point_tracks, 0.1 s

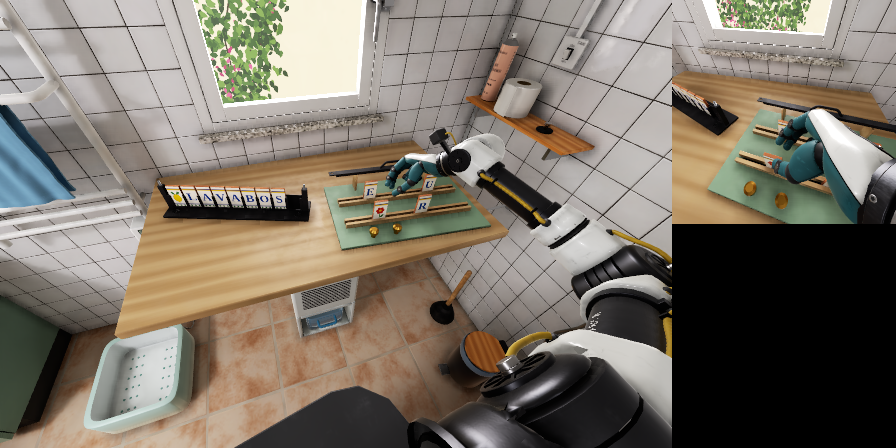R 155 -99 700, -57 65 50, -20 -71 68, 20, tips 14 29 124, 24 64 125, 6 64 125, -9 40 66, -21 39 59. Base. Camera 570, 2 -70 -72
0: (426.3, 151.2, 0.640)
1: (395.5, 191.0, 0.686)
2: (390.2, 181.8, 0.713)
3: (0.014, 0.029, 0.124)
4: (0.024, 0.064, 0.125)
5: (0.006, 0.064, 0.125)
6: (-0.009, 0.040, 0.066)
7: (-0.021, 0.039, 0.059)
base: (0.000, 0.000, 0.000)

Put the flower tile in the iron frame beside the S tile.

0: (422.5, 154.6, 0.649)
1: (392.4, 193.6, 0.695)
2: (387.3, 184.5, 0.722)
3: (0.015, 0.029, 0.124)
7: (-0.021, 0.039, 0.058)
